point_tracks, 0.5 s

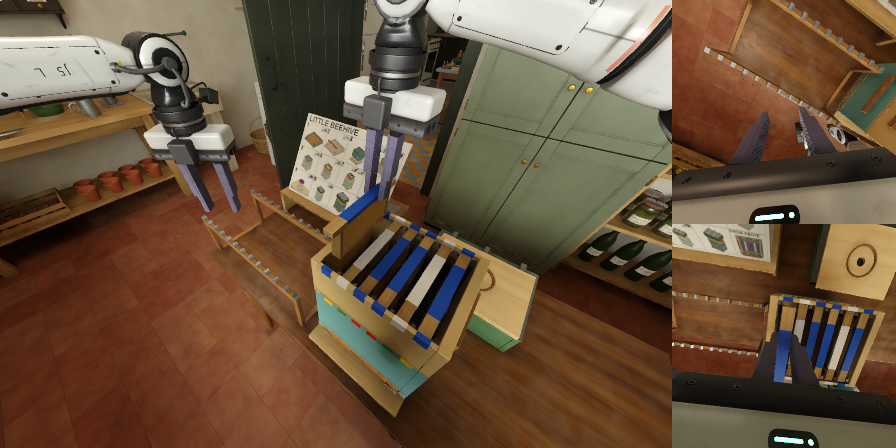R 75 -64 409, 0 72 70, 77 45 -46, 19. L -250 -42 493, 0 72 70, 100 2 -2, 50. Base. Camera 648, 0 -72 -69
0: (386.6, 120.0, 0.326)
1: (367.2, 184.3, 0.418)
2: (385.3, 192.3, 0.400)
10: (197.9, 152.7, 0.409)
11: (236.9, 204.1, 0.492)
12: (205.4, 203.5, 0.493)
base: (0.000, 0.000, 0.000)

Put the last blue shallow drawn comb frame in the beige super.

0: (385.7, 136.0, 0.341)
1: (371.3, 196.5, 0.429)
2: (380.2, 200.7, 0.420)
10: (198.2, 152.5, 0.409)
11: (237.1, 204.0, 0.492)
12: (205.7, 203.3, 0.493)
